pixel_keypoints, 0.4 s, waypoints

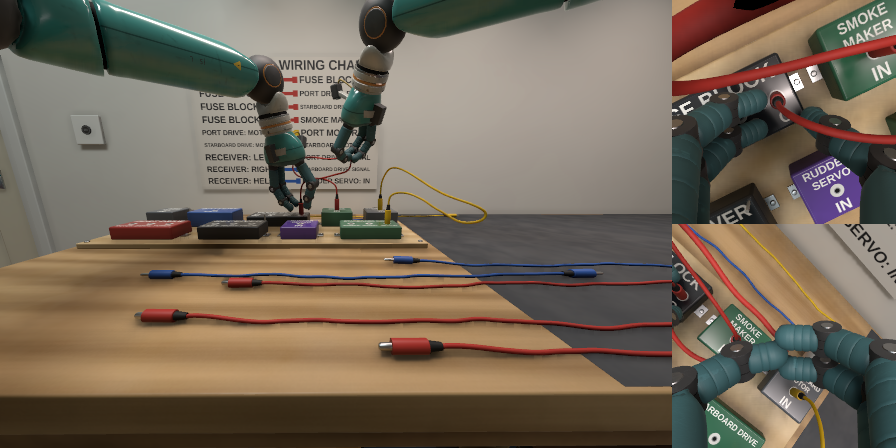R 30 -143 502, -17 64 74, 68 -47 56, 0, tips 0 -6 129, 12 3 130, -12 3 131. L -82 -48 499, 20 87 46, 88 5 -48, 22, tips 0 20 145, 12 -19 146, -12 -19 146. Base. Head 0 13. Camera 125, 0 -98 -22

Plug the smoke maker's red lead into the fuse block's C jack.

R527327515511407523515401524t500504497i500498499m500497498 L433357417461448422443448432t500500500i500500500m500500500 B500500500 E498499
